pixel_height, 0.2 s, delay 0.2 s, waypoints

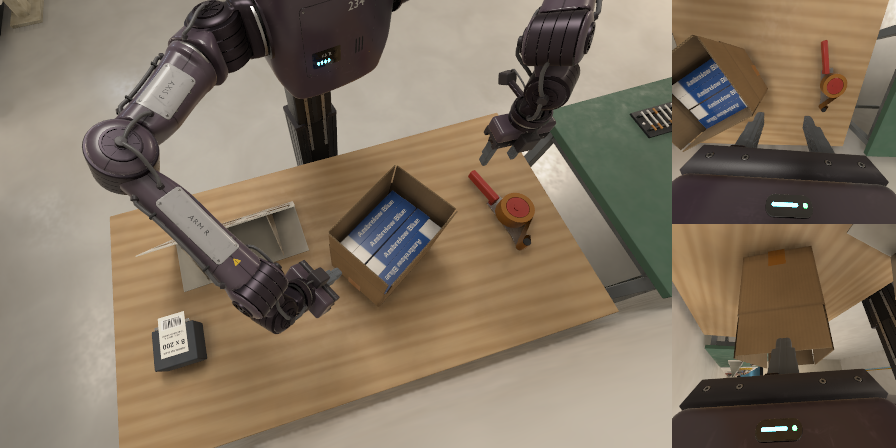R -21 761 189, 51 71 49, -69 0 73, 0. L 344 640 424, 0 100 -1, 97 0 23, 56. Base. Camera 1069, -2 92 38, 100 3 0

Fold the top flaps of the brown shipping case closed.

R334274308499501500501 L498156429 B494488543
